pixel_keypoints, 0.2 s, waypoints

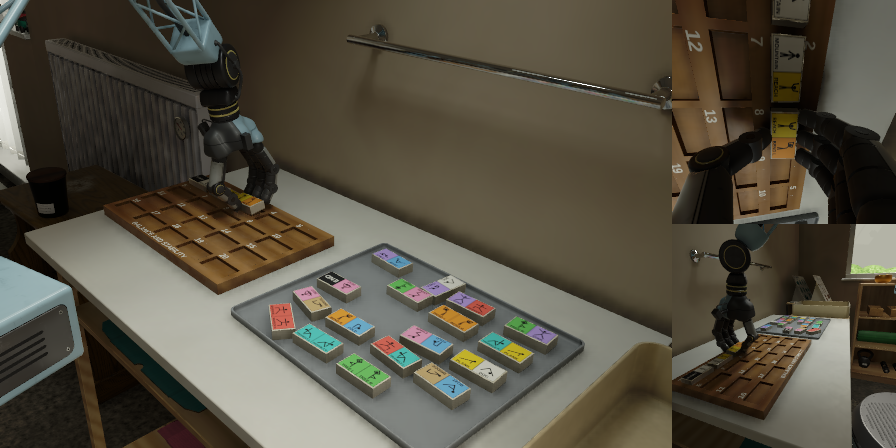R -188 -58 1374, 16 86 49, 73 -44 53, 31, tips 0 -28 175, 30 26 178, 0 26 177, -30 27 178. Camera 1365, 1 -90 -44

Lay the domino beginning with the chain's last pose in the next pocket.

R400379502403463504416454499t500517494i500490497m500491497r500490497
